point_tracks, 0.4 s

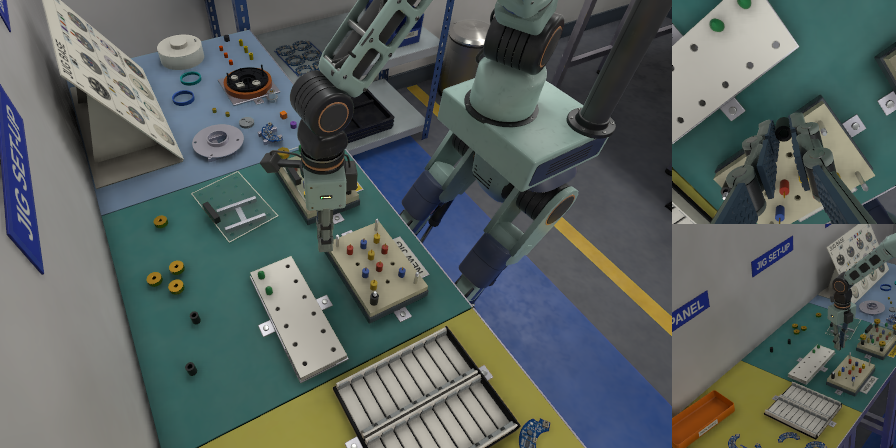R -20 23 822, 0 65 76, -10 -76 65, 14. Base. Camera 756, 0 -64 -77
0: (322.7, 188.6, 0.731)
1: (324.8, 243.6, 0.812)
2: (323.1, 229.0, 0.833)
base: (0.000, 0.000, 0.000)

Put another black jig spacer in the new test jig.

0: (337.6, 172.0, 0.756)
1: (337.7, 223.7, 0.841)
2: (336.8, 215.4, 0.854)
